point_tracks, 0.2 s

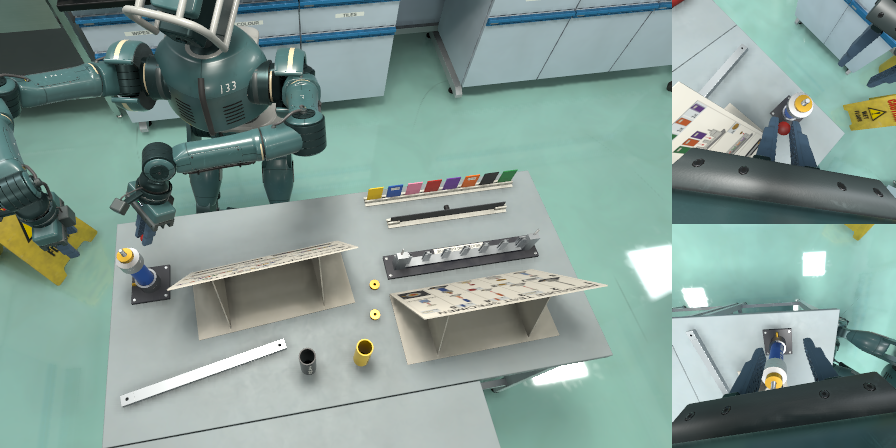R -598 39 1010, -3 48 88, -34 -83 44, 53. L -428 27 996, -39 71 58, -69 -65 33, 17. Base. Camera 1170, 3 -48 -88
0: (41.8, 214.0, 0.905)
1: (71.9, 254.3, 0.994)
2: (69.3, 226.9, 1.026)
10: (151.3, 194.8, 0.926)
11: (138.7, 229.7, 1.002)
12: (147.6, 240.5, 0.990)
base: (0.000, 0.000, 0.000)

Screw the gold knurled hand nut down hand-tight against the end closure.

0: (24.1, 212.1, 0.903)
1: (55.7, 252.6, 0.993)
2: (53.6, 225.1, 1.025)
10: (137.8, 195.5, 0.938)
11: (128.2, 232.4, 1.011)
12: (132.9, 238.3, 1.005)
